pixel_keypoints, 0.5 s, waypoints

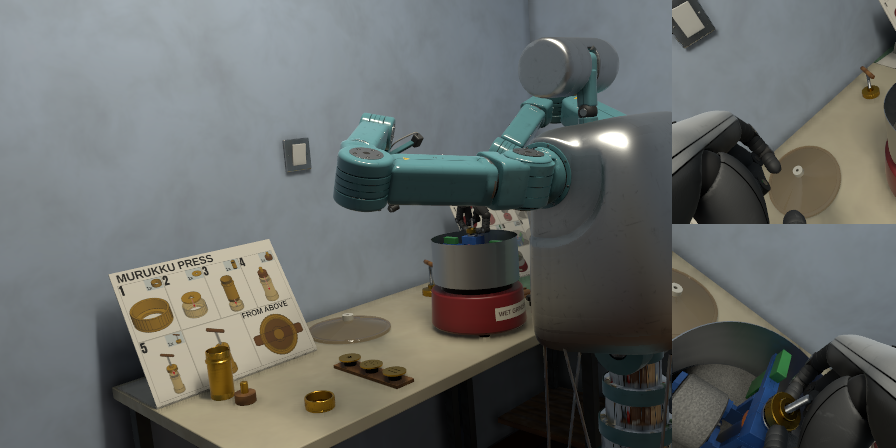R 342 28 1697, 9 99 13, -50 -7 86, 13, tips 16 27 106, 17 66 108, 7 45 63. L 112 -25 1529, 33 91 25, 44 8 -89, 25, tips 16 -19 106, 16 -75 108, 6 -43 74. Base. Camera 528, -10 -99 -14

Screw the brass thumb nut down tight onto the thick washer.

R633444498636517498635513500t500499500i500500500m500500500 L532407500555483498543481502t500500500i500500500m500500500 B500500500
